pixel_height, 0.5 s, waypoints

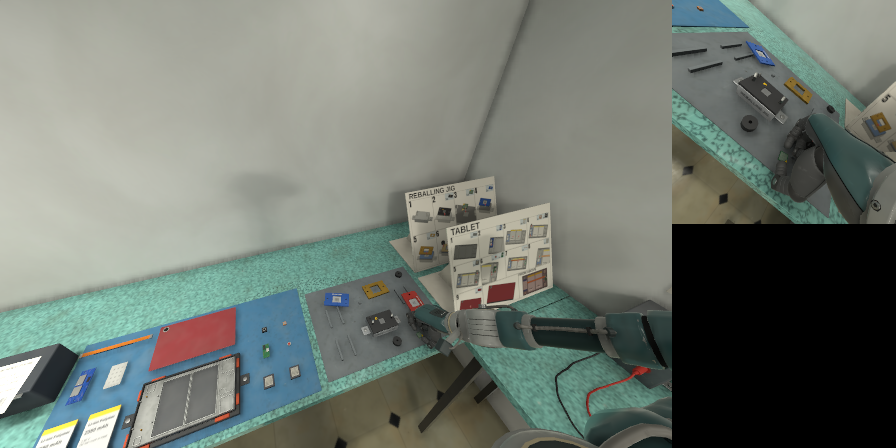R 240 654 333, -8 100 -2, -48 -2 87, 11, tips 17 29 106, 18 65 108, 6 44 74, -10 40 66, -22 39 60. Base. Camera 652, 0 60 80, 100 0 0

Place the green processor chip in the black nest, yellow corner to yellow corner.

R418334000500500500500t500500500i500500499m500501500r500500499l500500500 B500500500
